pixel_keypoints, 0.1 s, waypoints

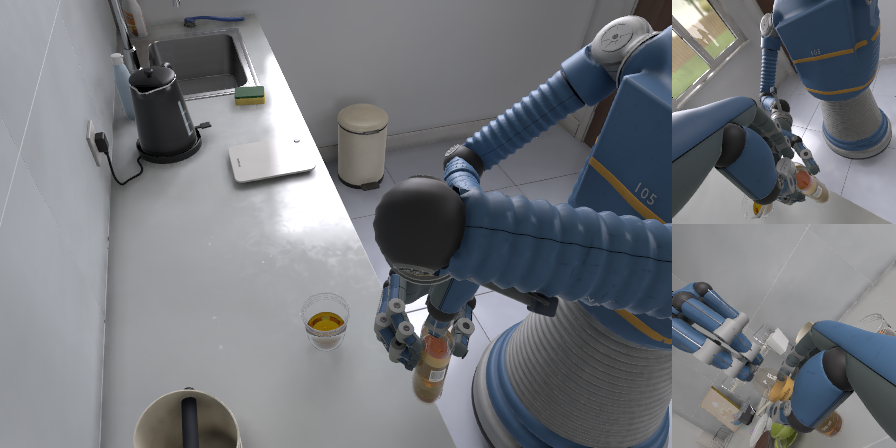R 152 183 789, 2 71 -71, -100 -2 -5, 42, tips 27 39 198, 37 108 200, 7 107 200, -22 106 193. L 152 120 723, 0 73 69, -38 63 -67, 23, tips 26 -48 197, 42 -98 199, 11 -96 199, -19 -69 90. Camera 1702, 0 -73 -69

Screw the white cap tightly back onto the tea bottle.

R585583500611675500581675501t505549484i499472492m500485495r500496499 L619537501602644499609606503t500502500i500498500m500497500r500500500
